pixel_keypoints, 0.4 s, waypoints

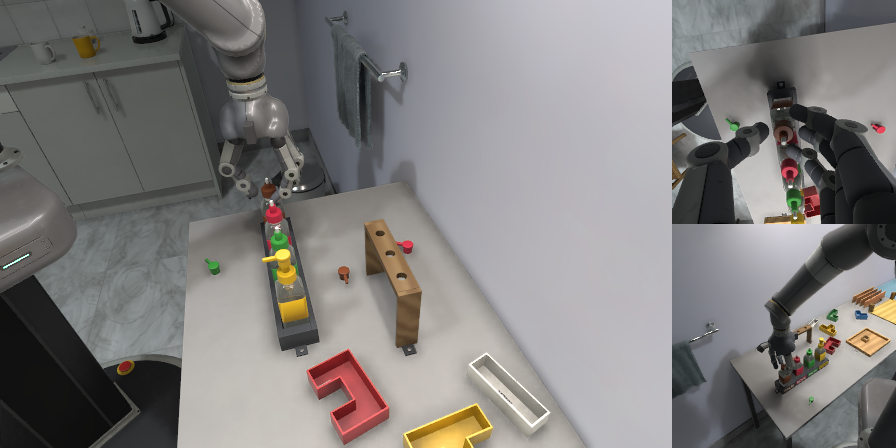R -125 -71 787, 7 77 63, 100 -9 0, 40, tips 0 -32 176, 30 15 178, 0 30 178, -30 15 178. Base. Camera 578, -7 -77 -63

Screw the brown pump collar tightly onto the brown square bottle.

R420352500422452479442430520t500499500i500501500m500500500r500500500 B500500500
